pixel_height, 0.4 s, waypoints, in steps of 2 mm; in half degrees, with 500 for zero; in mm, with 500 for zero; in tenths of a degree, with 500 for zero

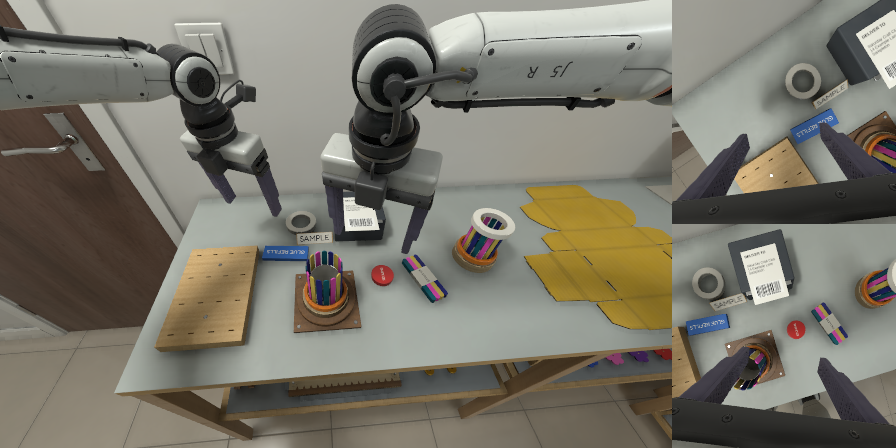R 58 313 283, 5 98 17, 94 1 -35, 102. L -178 362 418, 6 98 16, 93 0 -36, 104. Base. Camera 1321, 0 72 70, 100 0 0

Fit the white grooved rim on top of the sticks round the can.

R454214513488500503500 L295206447510500496500 B500500500
